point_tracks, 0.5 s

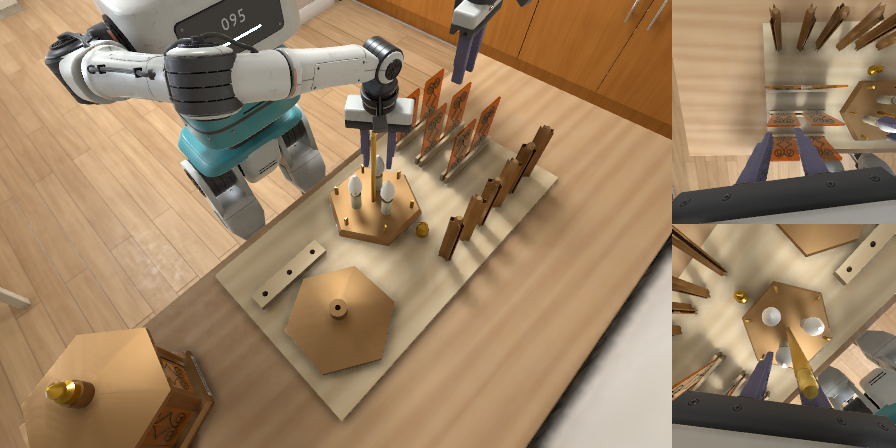R 96 -144 848, 8 51 86, -98 -13 17, 40. L 290 -349 848, 8 51 86, -62 70 -36, 40. Base. Camera 781, -8 -51 -85
0: (377.9, 120.8, 0.746)
1: (390.0, 161.3, 0.843)
2: (364.0, 158.8, 0.853)
10: (474.8, 18.8, 0.745)
11: (455.6, 77.8, 0.837)
12: (468.6, 63.2, 0.859)
base: (0.000, 0.000, 0.000)

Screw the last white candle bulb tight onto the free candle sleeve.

0: (375.8, 121.1, 0.746)
1: (385.2, 154.1, 0.855)
2: (364.8, 167.0, 0.840)
10: (474.8, 18.9, 0.746)
11: (455.6, 77.8, 0.838)
12: (468.6, 63.3, 0.859)
